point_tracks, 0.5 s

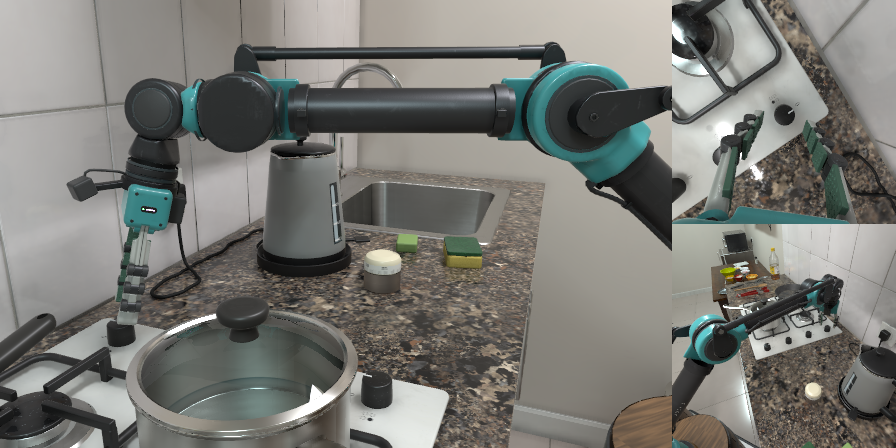R -277 101 738, -25 95 19, -38 -27 88, 61. Camera 378, 1 -96 -29
0: (142.9, 212.5, 0.715)
1: (128.2, 311.2, 0.702)
2: (125.0, 287.4, 0.773)

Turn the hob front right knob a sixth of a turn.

0: (137.3, 235.8, 0.719)
1: (122.6, 334.4, 0.706)
2: (120.0, 308.6, 0.777)
